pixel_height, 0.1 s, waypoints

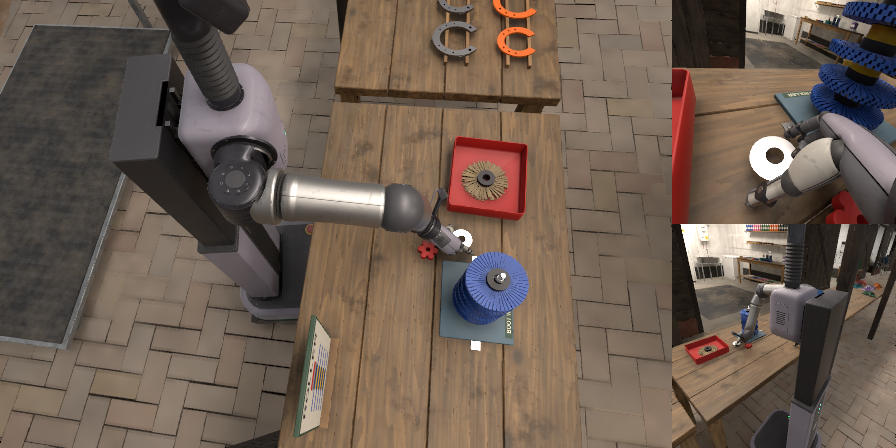R 247 1126 400, 49 82 30, 53 0 -85, 52, tips 13 -5 105, 12 83 106, 5 36 62, -9 34 55. Base. Camera 1141, -7 92 37, 100 8 0

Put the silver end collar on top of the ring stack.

R459239014500501500499t500500500i500500500m500500499r500500500 B500500500
